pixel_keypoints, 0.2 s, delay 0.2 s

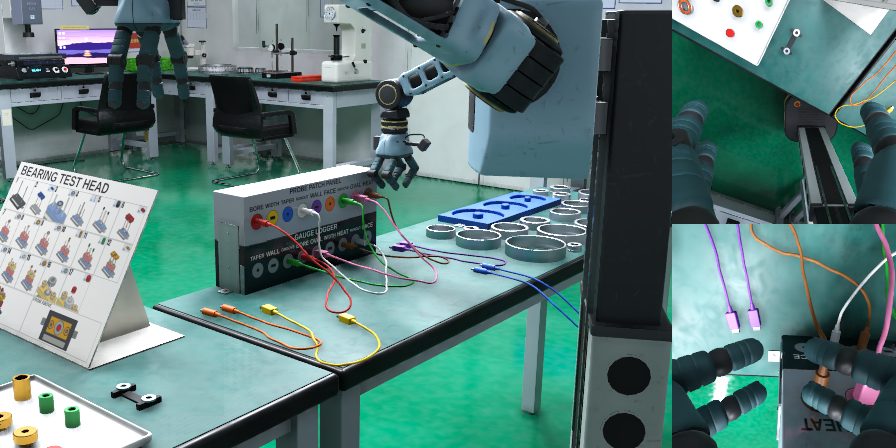R 132 -74 1927, 1 97 22, -60 18 -78, 25, tips 19 -21 109, 19 21 109, -19 21 109, -19 -21 109. L -237 -168 1086, 0 97 24, 20 -23 95, 112, tips 19 66 131, 19 -66 131, -19 -66 131, -19 66 131. Base. Camera 538, 0 -97 -24

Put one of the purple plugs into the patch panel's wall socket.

R571425529574498528566502530t500500500i500501500m500501500r500500500 L311160500 B500500500
